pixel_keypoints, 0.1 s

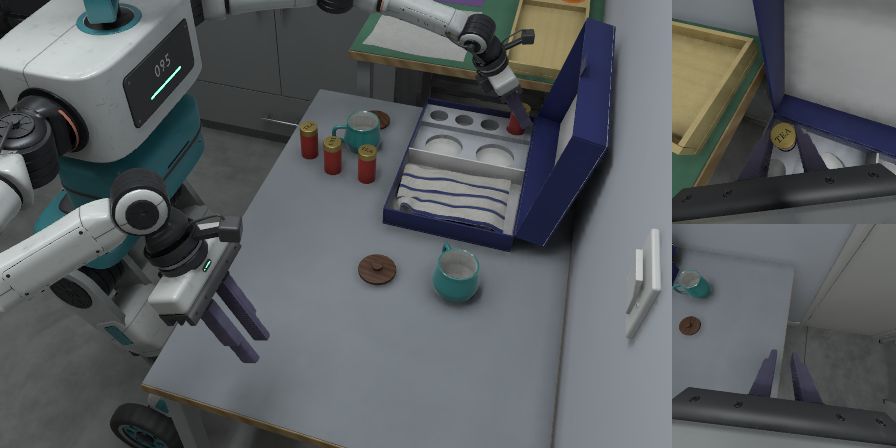R -112 160 854, 41 72 56, -31 69 -65, 26. L 420 -246 1445, 53 52 67, 18 71 -69, 39. Base. Camera 945, -1 -69 -72

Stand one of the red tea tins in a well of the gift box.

R370588500 L663288502686350505678331500 B500500500
